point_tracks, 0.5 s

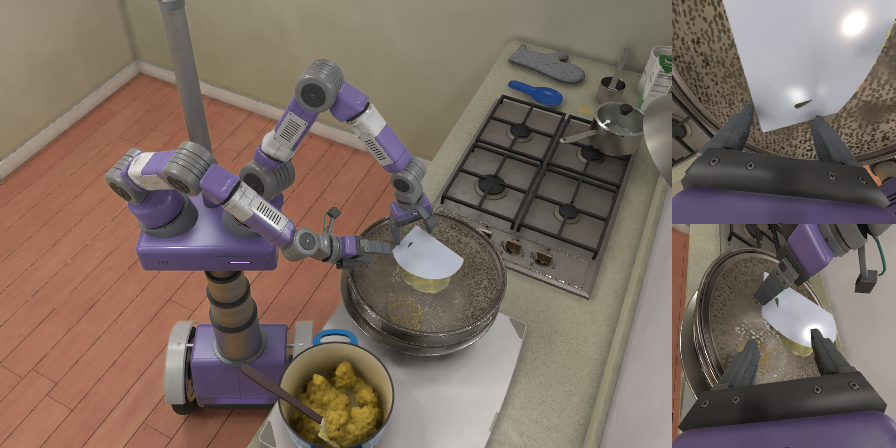R 100 73 1576, 83 11 55, 56 -27 -78, 72. L 204 24 1675, 14 63 76, -94 33 -11, 81. Camera 1462, 0 -67 -74
0: (335.3, 248.0, 1.510)
1: (364.0, 256.4, 1.612)
2: (386.2, 247.7, 1.541)
10: (409.3, 202.6, 1.583)
11: (393.8, 238.4, 1.670)
12: (428.8, 225.8, 1.680)

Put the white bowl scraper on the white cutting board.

0: (344.2, 257.0, 1.523)
1: (382.6, 270.2, 1.596)
2: (396.9, 252.1, 1.525)
10: (409.0, 204.9, 1.587)
11: (395.1, 239.8, 1.675)
12: (428.5, 227.3, 1.684)
